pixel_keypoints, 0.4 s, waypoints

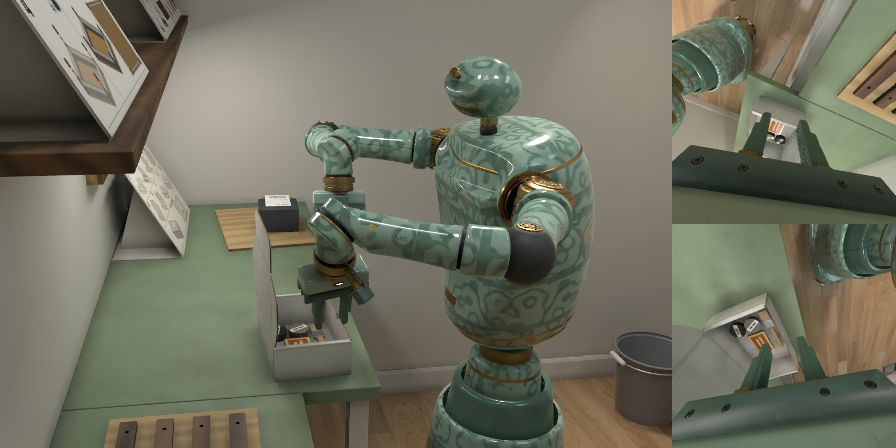R 7 48 1582, 1 99 11, 100 -2 9, 35. L -9 164 1259, -5 77 64, -94 18 -28, 36. Base. Camera 766, 2 -94 -33

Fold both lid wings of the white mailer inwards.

R440418509431500511454496516 L456578482434629504466624501 B500500500
